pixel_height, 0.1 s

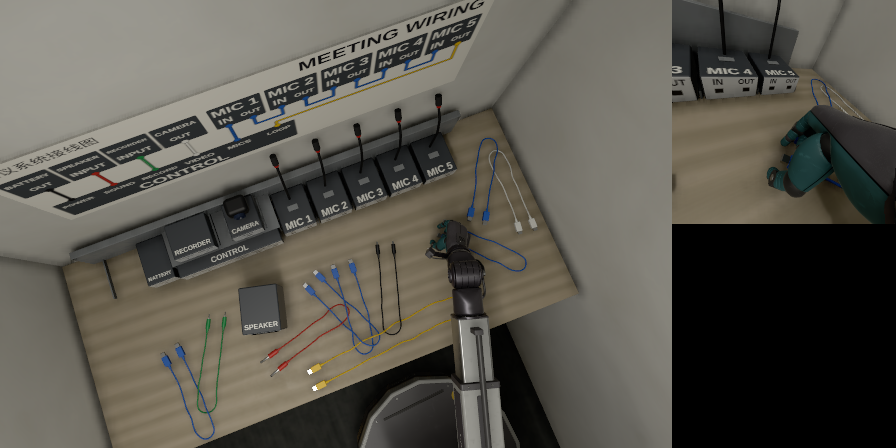R 292 1385 225, -31 94 13, 44 3 90, 19, tips 15 21 122, 16 74 123, 7 37 87, -9 31 78, -18 32 70. Base. Camera 1404, 0 98 18, 100 0 0

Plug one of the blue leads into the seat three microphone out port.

R436234016t500500500i500500500m500500500r500501500l501500500
